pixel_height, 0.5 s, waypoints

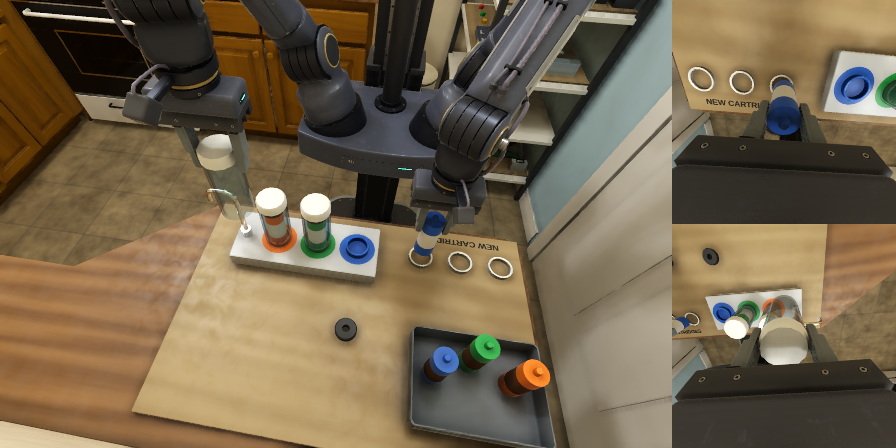R -164 344 361, 0 100 0, -99 0 15, 57. L 186 515 367, 0 100 0, -99 0 16, 38. Base. Camera 660, 1 81 58, 100 -1 0

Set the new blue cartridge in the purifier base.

R220158317500500500490 L369218155500500500490 B500500500
